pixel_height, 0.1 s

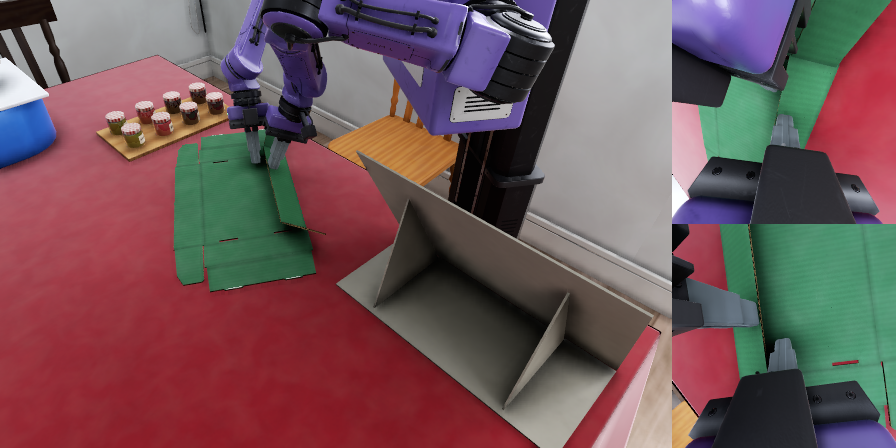R -190 630 963, 11 89 -44, -96 -2 -27, 0. L -141 612 921, -38 92 -10, 89 39 25, 0. Base. Camera 649, 0 66 75, 100 0 0

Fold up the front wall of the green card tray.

R255159013501500498500 L274159043499499500500 B500500500
